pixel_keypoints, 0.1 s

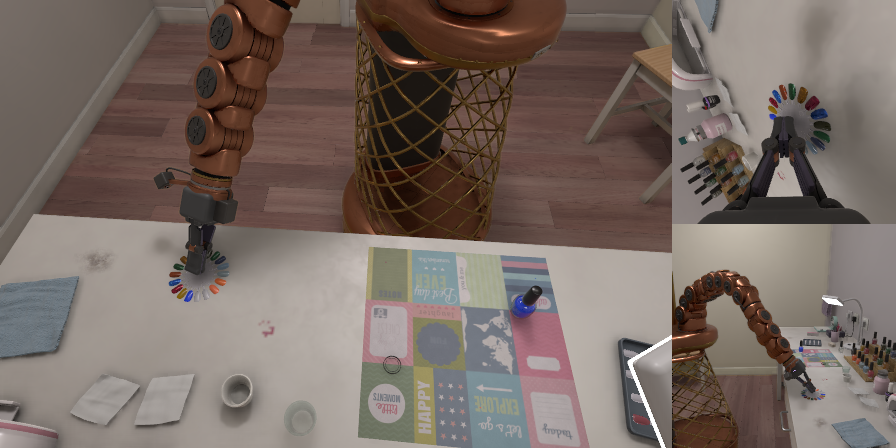R -237 68 680, -26 93 26, 33 -17 93, 0. Camera 614, -3 -58 -82

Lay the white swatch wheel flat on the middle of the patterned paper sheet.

R372457499355561495364555502
